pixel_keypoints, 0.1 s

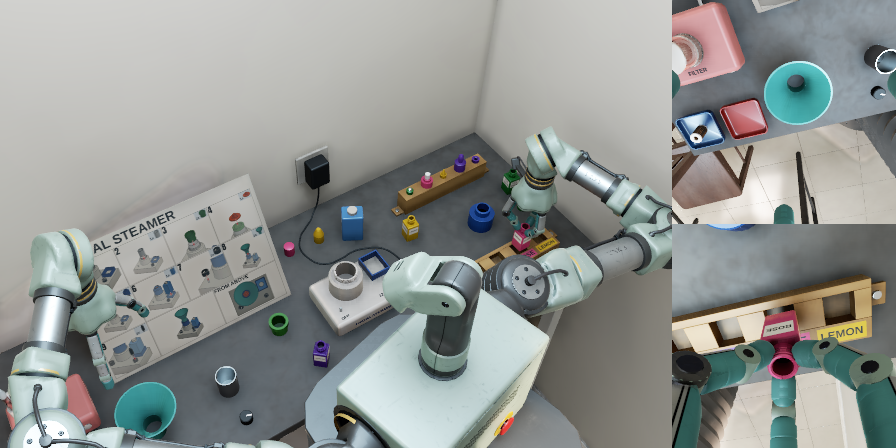R 424 5 1640, 2 64 77, 98 14 -14, 15, tips 0 -16 146, 13 7 146, -13 7 146. L -399 201 1262, 2 64 77, 70 -56 45, 142, tips 0 82 147, 71 -41 147, -71 -41 147. Base. Camera 1378, -2 -64 -77

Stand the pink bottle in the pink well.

R696448500682501499691502501t500512494i485491491m516492491 L249614500 B500500500
